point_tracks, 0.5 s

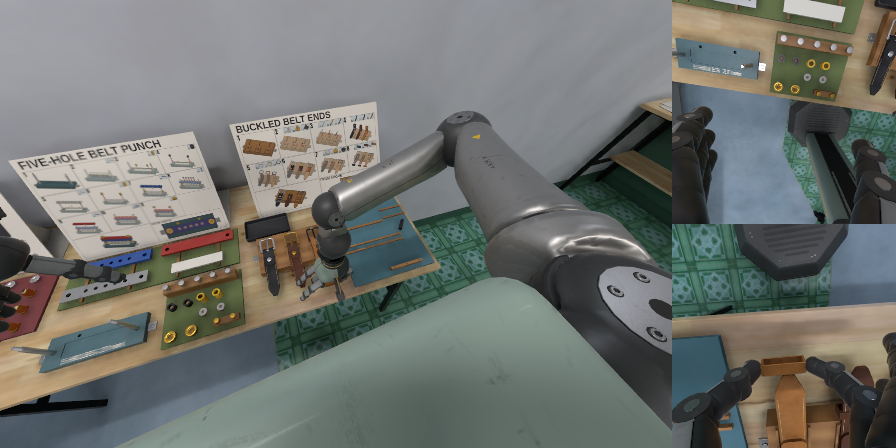R -14 174 677, -4 59 81, -95 23 -22, 40, tips 0 -30 145, 23 92 137, 0 28 146, -23 93 136. L -443 111 358, 0 59 81, 93 -30 22, 126, tips 0 76 145, 23 -74 147, 0 -74 147, -23 -74 147. Base. Head -22 54. Camera 703, 0 -59 -81
0: (331.3, 262.9, 0.581)
1: (339.7, 277.9, 0.684)
2: (320.7, 283.6, 0.671)
3: (0.000, -0.030, 0.145)
4: (0.023, 0.092, 0.137)
5: (0.000, 0.028, 0.146)
6: (-0.023, 0.093, 0.136)
10: (-44.6, 257.3, 0.261)
11: (110.5, 275.9, 0.375)
12: (0.6, 309.8, 0.342)
13: (0.000, 0.076, 0.145)
14: (0.023, -0.074, 0.147)
15: (0.000, -0.074, 0.147)
16: (-0.023, -0.074, 0.147)
base: (0.000, 0.000, 0.000)
head: (-0.384, 0.943)

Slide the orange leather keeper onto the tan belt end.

0: (329.1, 264.2, 0.580)
1: (335.5, 279.7, 0.682)
2: (321.1, 283.8, 0.672)
3: (0.000, -0.028, 0.145)
4: (0.023, 0.092, 0.136)
5: (0.000, 0.023, 0.145)
6: (-0.023, 0.093, 0.137)
10: (-44.2, 257.0, 0.261)
11: (110.7, 275.8, 0.375)
12: (0.8, 309.6, 0.342)
head: (-0.381, 0.944)
